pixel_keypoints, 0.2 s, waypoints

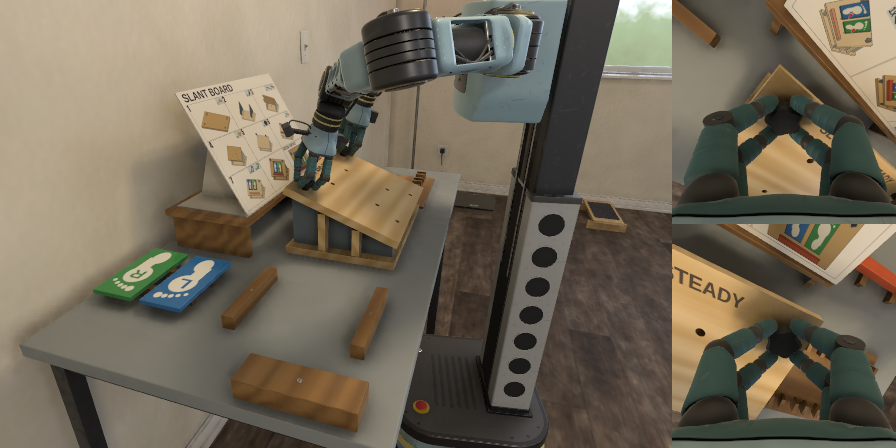R 27 -215 1228, -32 81 49, -11 -54 83, 11, tips 19 -14 129, 19 14 130, -19 13 130, -19 -14 130. L -66 -97 979, -32 81 49, -34 -58 74, 10, tips 19 13 129, 19 -13 129, -19 -13 130, -19 14 129. Base. Camera 499, 0 -91 -42

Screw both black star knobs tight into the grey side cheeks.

R523326500507386504510384496t499517492i500474485m500474486r500528484 L487361499472432497469436502t499486493i500525486m500526486r500474485 B500500500
